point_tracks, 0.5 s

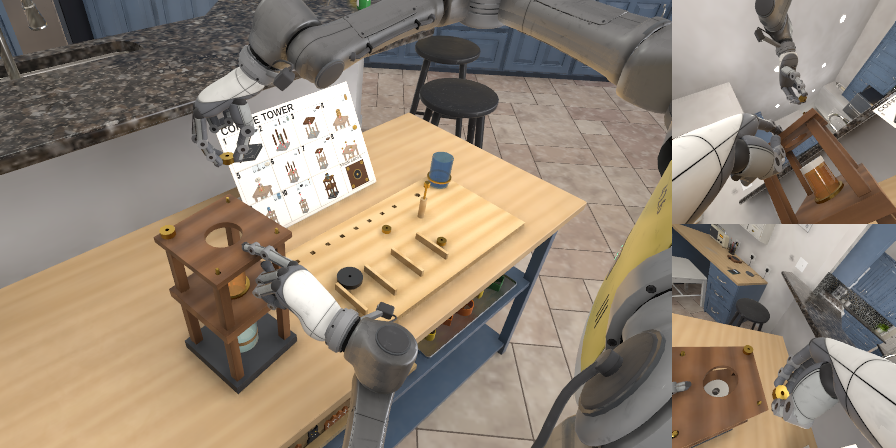R -181 -115 798, -2 76 65, -100 3 -7, 14, tips 16 35 134, 26 66 135, 7 66 135, -12 47 60. L -121 102 776, -76 7 64, 40 83 39, 0, tips 27 -85 102, 31 -119 131, 5 -44 70, -11 -40 63. Base. Camera 836, 2 -76 -65
0: (216.3, 85.9, 0.720)
1: (237.0, 153.8, 0.799)
2: (216.1, 154.3, 0.796)
3: (0.016, 0.035, 0.134)
4: (0.026, 0.066, 0.135)
5: (0.007, 0.066, 0.135)
6: (-0.012, 0.047, 0.060)
10: (315.1, 286.9, 0.699)
11: (263.5, 290.5, 0.780)
12: (257.7, 280.9, 0.773)
13: (0.027, -0.085, 0.102)
14: (0.031, -0.119, 0.131)
15: (0.005, -0.044, 0.070)
16: (-0.011, -0.040, 0.063)
base: (0.000, 0.000, 0.000)

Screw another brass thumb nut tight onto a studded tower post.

0: (213.9, 113.2, 0.749)
1: (229.6, 176.3, 0.827)
2: (217.8, 176.6, 0.826)
3: (0.015, 0.052, 0.127)
4: (0.024, 0.057, 0.133)
5: (0.006, 0.056, 0.131)
6: (-0.011, 0.046, 0.060)
10: (314.3, 287.6, 0.702)
11: (263.3, 292.1, 0.783)
12: (257.6, 282.6, 0.776)
13: (0.028, -0.085, 0.102)
14: (0.030, -0.101, 0.136)
15: (0.006, -0.043, 0.069)
16: (-0.011, -0.040, 0.064)
